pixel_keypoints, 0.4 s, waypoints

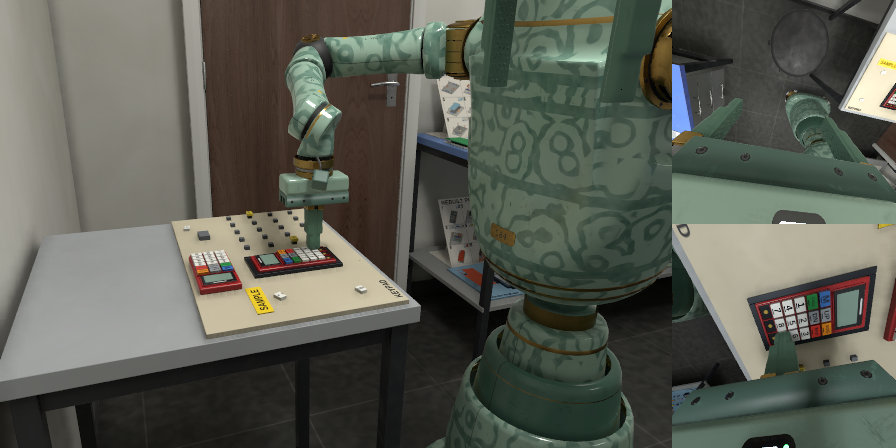R -40 31 935, -3 95 32, -93 9 -36, 0. L 153 -106 381, -2 94 33, -38 -31 87, 110. Base. Camera 372, 2 -95 -33

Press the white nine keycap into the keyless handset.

R477431503482529502471530502 L736081498651272498785290497 B500500500
